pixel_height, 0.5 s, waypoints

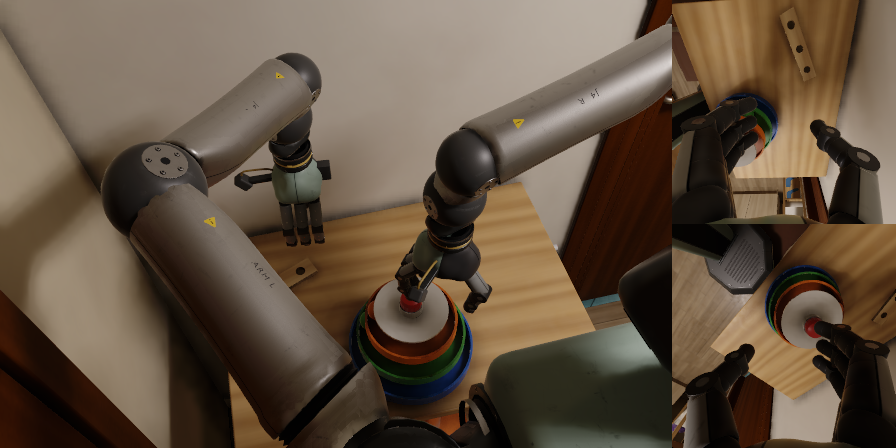R 92 833 490, -1 100 1, -87 -1 50, 72, tips 0 -44 145, 23 42 147, 0 45 146, -23 42 147. L -124 836 647, 0 100 -1, -6 1 100, 62, tips 0 40 145, 23 -39 147, 0 -39 147, -23 -38 147. Base. Camera 1101, -7 80 60, 100 8 0

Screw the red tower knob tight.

R467298292499500499499t500499499i500500500m500498500r500500500 L304218264500500500500t500501500i500501500m500500500r500500500 B500500500
